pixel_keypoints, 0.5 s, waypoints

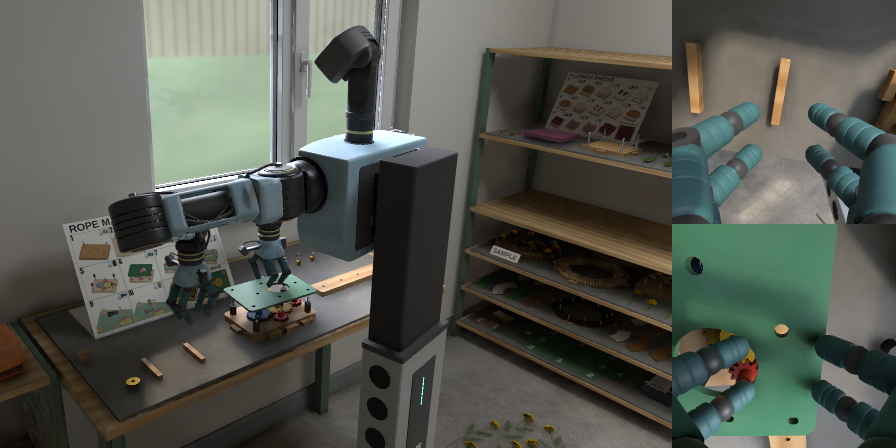R -187 162 1663, -4 94 34, -62 -29 73, 41, tips 18 -30 116, 19 28 115, -19 28 115, -19 -29 116. L -339 211 1417, -4 94 34, 63 -24 74, 34, tips 18 25 131, 19 -25 131, -19 -26 131, -19 25 131. Base. Camera 820, 4 -94 -34

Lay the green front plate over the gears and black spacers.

R432528500436591504427584496t500521490i500470481m500470481r500533480 L356562500366626498350635502t500500500i500500500m500500500r500500500
